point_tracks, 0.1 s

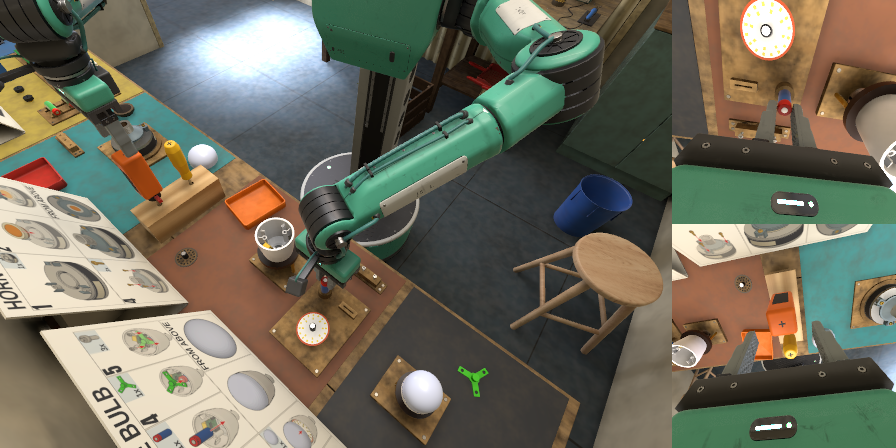R -393 -152 571, -3 56 83, -77 -54 34, 70. L -18 108 631, -4 56 83, -77 -55 34, 19. Base. Camera 657, 3 -56 -83
0: (71.0, 74.6, 0.471)
1: (129.1, 149.5, 0.555)
2: (102.1, 127.0, 0.586)
10: (326.4, 247.3, 0.532)
11: (318.3, 271.6, 0.637)
12: (333.2, 283.5, 0.624)
base: (0.000, 0.000, 0.000)

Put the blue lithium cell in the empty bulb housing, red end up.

0: (71.1, 74.8, 0.471)
1: (129.2, 149.6, 0.556)
2: (102.2, 127.1, 0.586)
10: (326.4, 247.1, 0.532)
11: (321.8, 274.3, 0.634)
12: (329.4, 280.5, 0.627)
